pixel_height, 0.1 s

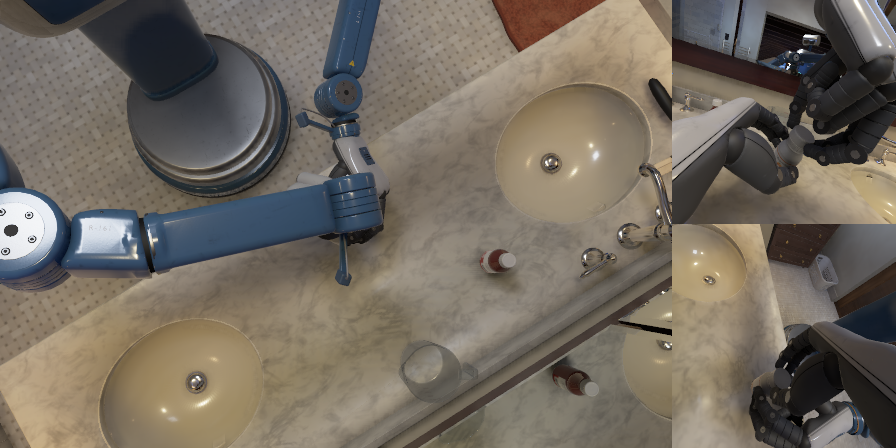R -15 1034 92, 33 94 -6, -92 33 19, 34, tips 21 38 176, 34 93 178, 9 94 177, -14 61 79, -31 59 72. L 9 1094 92, -34 50 -80, -79 31 53, 43, tips 20 -33 176, 33 -96 178, 8 -97 178, -14 -61 79, -31 -59 72. Camera 1247, 0 100 9, 100 0 0

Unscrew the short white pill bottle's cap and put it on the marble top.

R326225223500500500485t501519495i498490497m500490496r500500499l501500501 L339228153500500500485t502469491i498514496m500514495r499500500l501501501
